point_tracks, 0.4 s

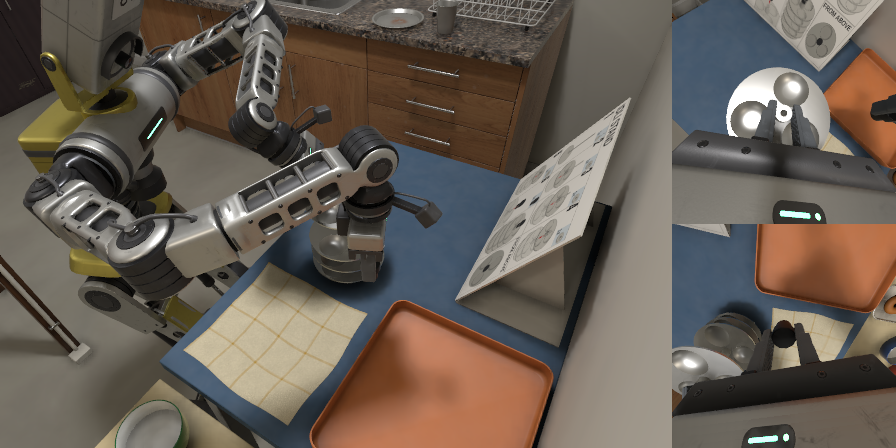R 54 64 700, 7 71 70, -15 70 -70, 30. L 15 -58 815, 71 49 50, 1 71 -71, 21. Base. Camera 1569, -7 -71 -70
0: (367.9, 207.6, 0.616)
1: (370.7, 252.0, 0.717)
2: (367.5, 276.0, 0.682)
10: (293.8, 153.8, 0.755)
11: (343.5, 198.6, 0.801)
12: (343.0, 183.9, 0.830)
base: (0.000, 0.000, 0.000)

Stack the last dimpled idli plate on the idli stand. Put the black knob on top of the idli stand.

0: (367.8, 207.6, 0.616)
1: (370.3, 254.3, 0.714)
2: (367.7, 273.6, 0.686)
10: (293.9, 158.7, 0.761)
11: (343.1, 199.1, 0.815)
12: (342.9, 191.8, 0.829)
